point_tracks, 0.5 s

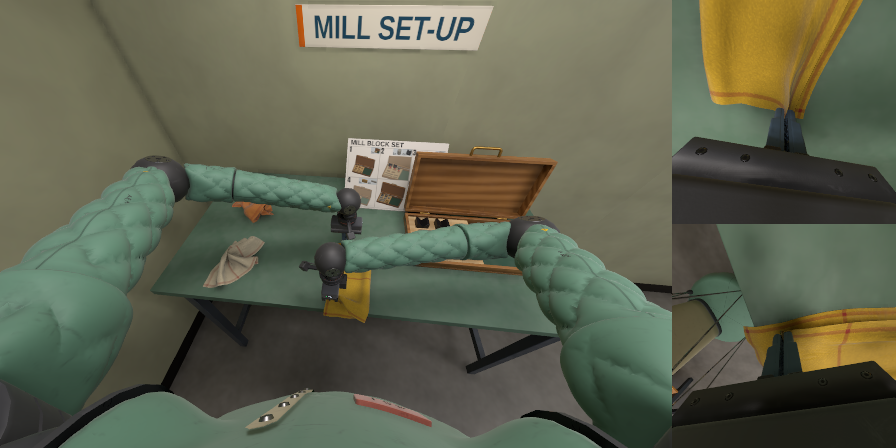R -13 232 736, 0 67 74, 9 -73 67, 2. L 39 68 885, 1 68 74, -99 -7 7, 3. Base. Head 3 47. Camera 1587, 0 -67 -74
0: (330.6, 275.2, 0.647)
1: (330.7, 296.8, 0.728)
2: (331.5, 290.3, 0.744)
10: (345.7, 219.2, 0.797)
11: (342.0, 239.9, 0.886)
12: (347.7, 240.4, 0.884)
base: (0.000, 0.000, 0.000)
head: (0.054, 0.821)

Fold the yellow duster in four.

0: (328.3, 275.0, 0.649)
1: (327.9, 303.0, 0.715)
2: (330.1, 284.3, 0.759)
10: (344.0, 219.2, 0.800)
11: (336.9, 239.6, 0.890)
12: (349.7, 240.6, 0.886)
head: (0.057, 0.818)
